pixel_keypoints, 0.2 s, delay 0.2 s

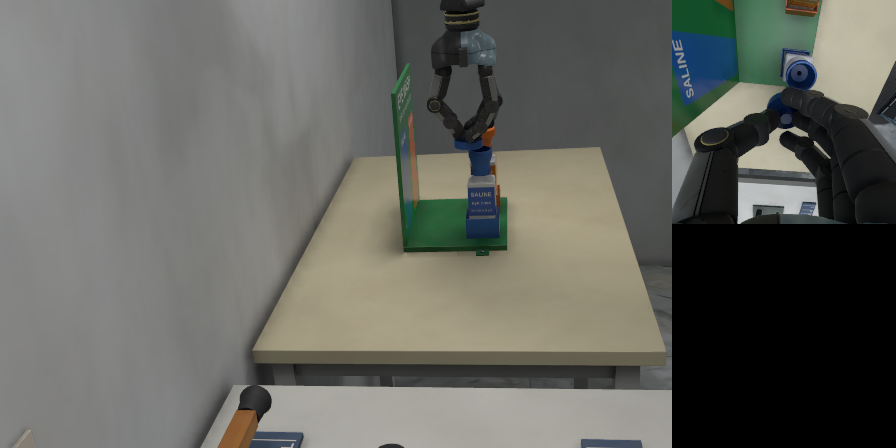R 237 -177 1574, 10 93 36, 99 -4 -16, 13, tips 0 -17 175, 30 5 176, 0 20 178, -30 6 176. Base. Camera 1465, -10 -93 -36

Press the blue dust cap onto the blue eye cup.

R638248522636344521647343522t500505498i500500500m500493498r500500500 B500500500
